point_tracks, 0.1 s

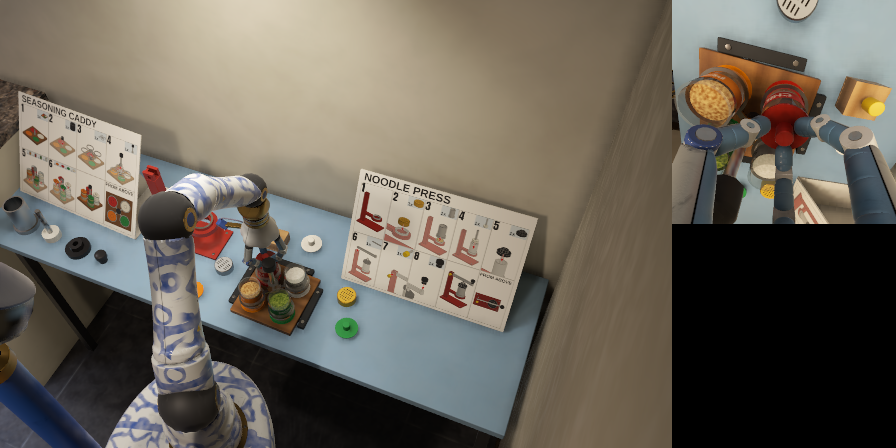R -173 80 1633, 5 61 79, 65 -62 44, 25, tips 0 -23 146, 17 10 145, -17 9 145. Base. Camera 2195, -5 -61 -79
0: (257.7, 226.0, 1.538)
1: (258.2, 261.5, 1.623)
2: (271.1, 249.6, 1.643)
3: (0.000, -0.023, 0.146)
4: (0.017, 0.010, 0.145)
5: (-0.017, 0.009, 0.145)
base: (0.000, 0.000, 0.000)

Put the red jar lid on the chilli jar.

0: (257.6, 225.6, 1.538)
1: (257.4, 261.9, 1.622)
2: (271.8, 248.6, 1.644)
3: (0.000, -0.024, 0.147)
4: (0.021, 0.012, 0.147)
5: (-0.021, 0.012, 0.147)
